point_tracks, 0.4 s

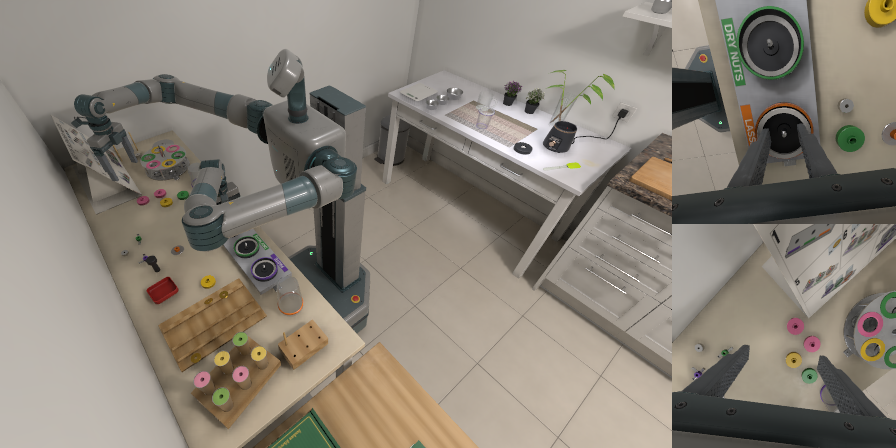R -823 -216 1360, 0 69 72, 22 -71 67, 108. L -419 -3 1371, 0 69 73, -78 46 -43, 43. Base. Camera 1048, 0 -69 -72
0: (108.9, 141.0, 1.273)
1: (112.6, 177.7, 1.317)
2: (133.3, 157.9, 1.403)
10: (220.9, 199.6, 1.284)
11: (220.7, 225.9, 1.357)
12: (235.4, 218.6, 1.384)
base: (0.000, 0.000, 0.000)

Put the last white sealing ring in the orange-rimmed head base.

0: (109.0, 140.9, 1.273)
1: (112.6, 177.7, 1.317)
2: (133.3, 158.0, 1.403)
10: (221.9, 202.6, 1.295)
11: (221.4, 228.7, 1.368)
12: (236.4, 221.1, 1.396)
